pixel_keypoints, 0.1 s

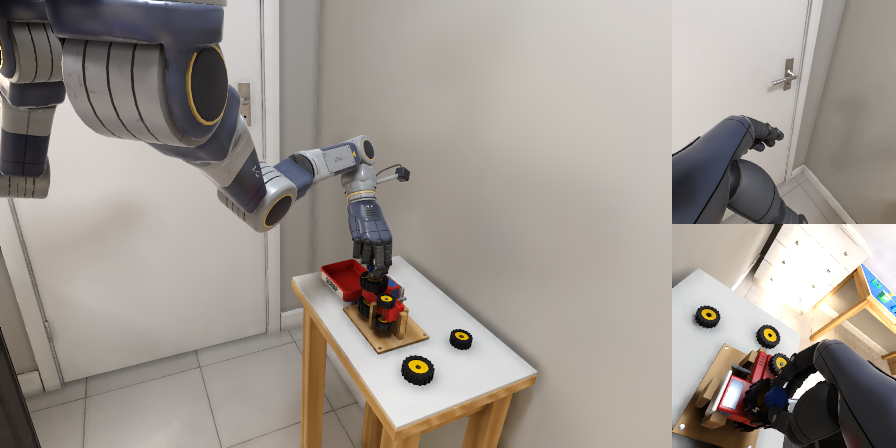R 77 91 884, -5 91 42, 31 41 -86, 16, tips 15 31 123, 23 64 125, 6 62 124, -10 40 60, -21 40 54. L -426 -308 951, 60 66 44, 13 47 -87, 96, tips 15 12 123, 21 -106 124, 4 -106 125, -13 -107 122, -28 -104 102. Base. Camera 579, 5 -91 -42

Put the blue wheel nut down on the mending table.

R542486498533562491540568509t501505499i500494499m500499500r500501497l500500498 L260220500299297500313283500 B500500500
